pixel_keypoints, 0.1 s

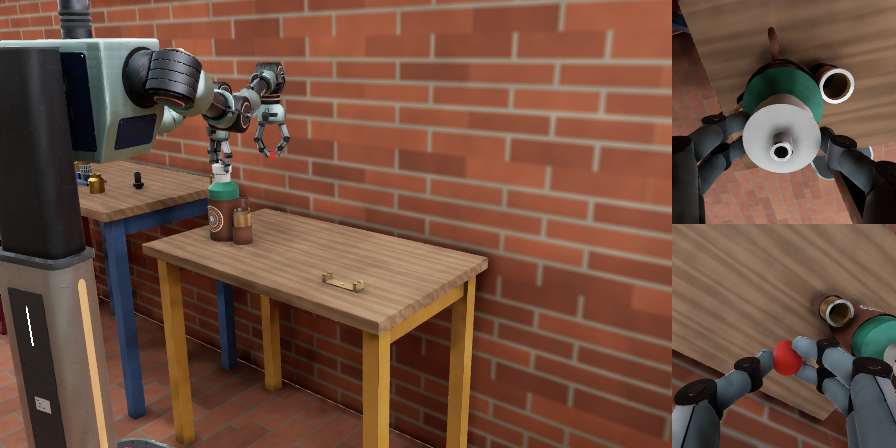R -196 -224 1902, 1 96 28, -100 -1 9, 13, tips 0 -15 145, 12 15 145, -12 16 145. L -370 -187 1988, 1 96 28, 57 23 -79, 51, tips 0 34 145, 12 -35 147, -12 -34 146. Base. Camera 623, -1 -96 -28

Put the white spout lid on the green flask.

R435333500439391501433391500t500519492i500484493m500483492 L383363502390419505382415499t500477494i500520496m500518496 B500500500
